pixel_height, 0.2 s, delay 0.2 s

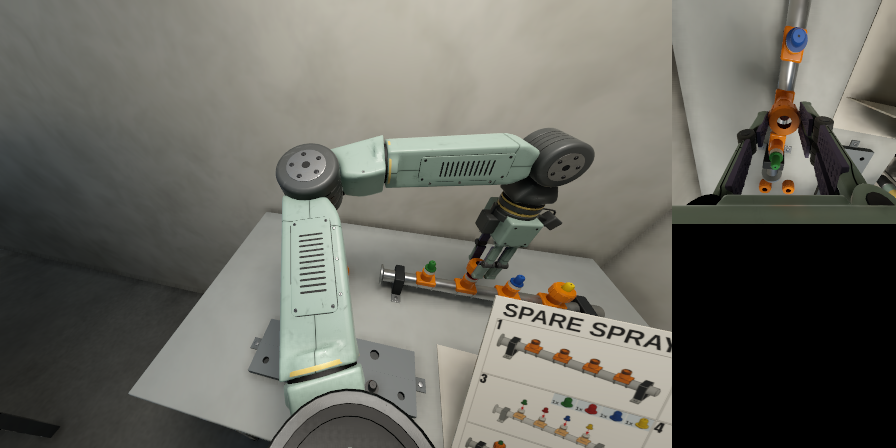R 320 388 322, 0 100 0, -7 0 -100, 38. Base. Camera 534, 0 65 76, 100 0 0

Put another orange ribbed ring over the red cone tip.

R475269120500502499490 B500500500
